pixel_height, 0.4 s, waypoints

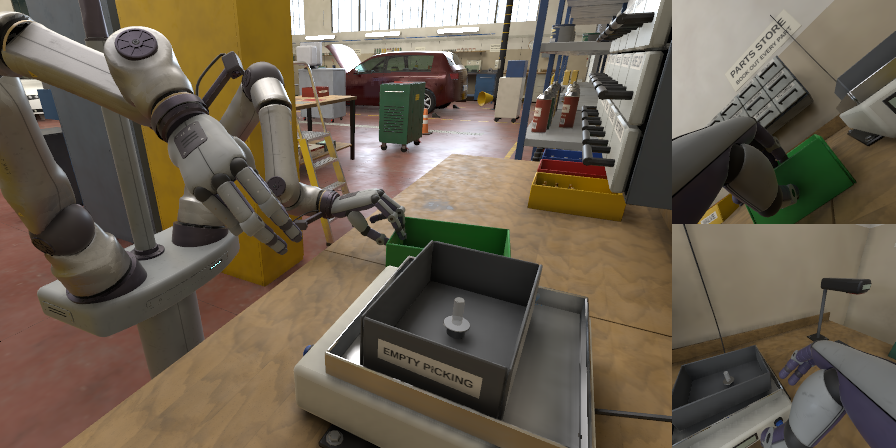R -69 172 421, 56 82 13, 23 0 -97, 70, tips 16 8 136, 26 94 138, 6 95 138, -11 31 88. L 120 337 734, 71 64 -28, -60 77 24, 14, tips 16 -30 137, 24 -64 139, 5 -58 137, -11 -28 73. Camera 391, -1 39 92, 100 2 0

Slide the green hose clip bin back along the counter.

R279220219500500500499t500500500i500500500m500500500r500500500 L415236054499504499486t501488497i499510497m500502499r500500498
